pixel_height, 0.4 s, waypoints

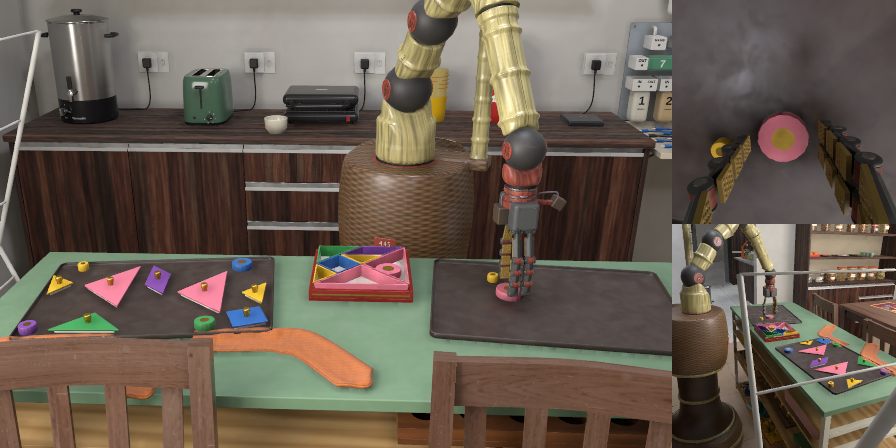R 364 631 1322, 0 100 1, 13 1 -99, 72. Base. Camera 675, 0 36 93, 100 0 0

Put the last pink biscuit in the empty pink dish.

R510281036499500500482 B500500500
